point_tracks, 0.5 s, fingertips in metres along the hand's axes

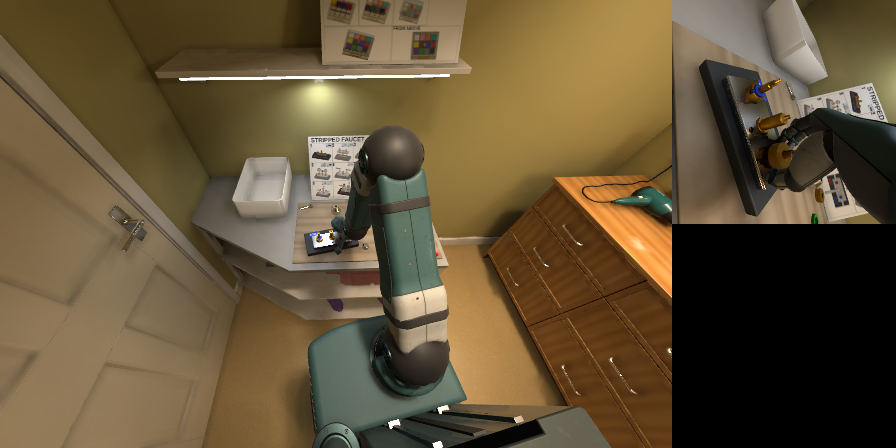R 33 41 929, 25 43 87, -59 -64 49, 38, tips 14 22 124, 24 76 125, 6 74 125. Base. Head -12 52. Camera 821, 0 -62 -78
0: (335.8, 219.9, 0.825)
1: (347.3, 237.5, 0.915)
2: (338.8, 228.3, 0.943)
3 thumb: (0.014, 0.022, 0.124)
4 index: (0.024, 0.076, 0.125)
5 middle: (0.006, 0.074, 0.125)
base: (0.000, 0.000, 0.000)
head: (-0.211, 0.900)

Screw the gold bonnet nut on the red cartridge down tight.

0: (333.6, 224.2, 0.820)
1: (347.7, 237.1, 0.916)
2: (337.9, 229.3, 0.941)
3 thumb: (0.015, 0.023, 0.124)
4 index: (0.024, 0.072, 0.125)
5 middle: (0.006, 0.073, 0.125)
